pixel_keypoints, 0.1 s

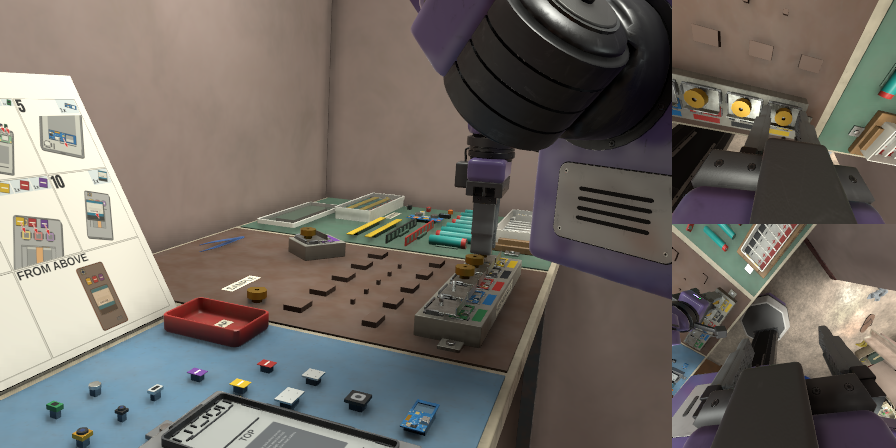R 439 -235 896, -4 98 21, 86 -8 50, 94. L 213 26 868, -3 98 21, 36 -18 91, 36. Base. Camera 252, 3 -98 -21

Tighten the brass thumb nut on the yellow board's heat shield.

R802142500 L653402500642519502648532498 B500500500
